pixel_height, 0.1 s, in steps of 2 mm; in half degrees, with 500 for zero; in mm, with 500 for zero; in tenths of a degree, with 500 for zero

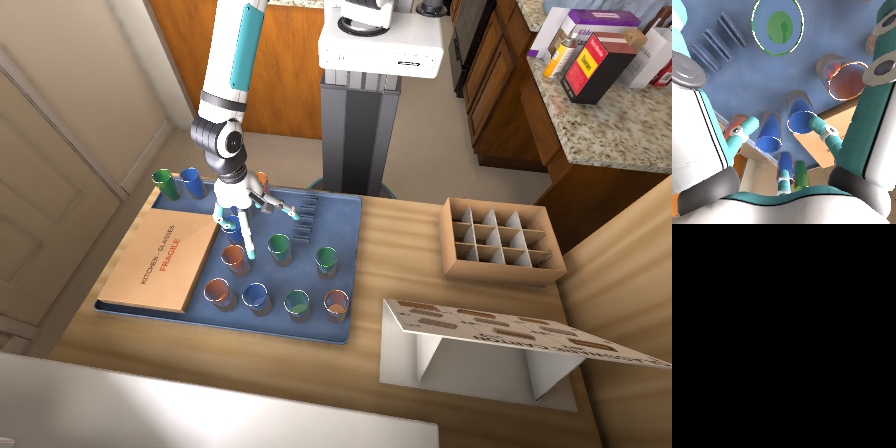R -203 618 439, 1 100 0, -100 1 8, 158, tips 0 -118 127, 111 -36 129, 25 35 147, -69 95 129, -41 -13 147. Base. Camera 1552, 1 83 56, 100 -2 0

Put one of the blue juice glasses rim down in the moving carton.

R233215467500499501500t500500500i500500500m500500500r500500499l500500500 B500500500
